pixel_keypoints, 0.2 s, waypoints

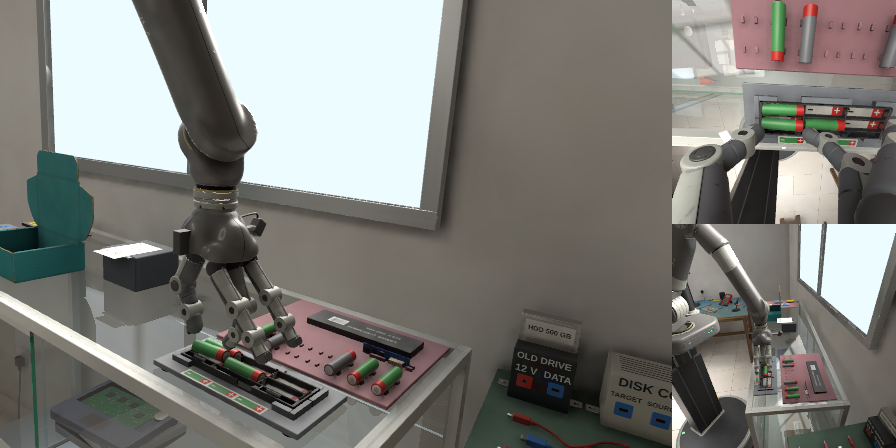R -179 150 679, -8 98 19, 83 17 -53, 51, tips 0 -39 176, 30 125 157, 0 36 178, -30 125 157. Base. Camera 352, 8 -98 -19

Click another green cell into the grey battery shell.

R379533500362643496391661505t500503499i500500500m500495499r500500500 B500500500
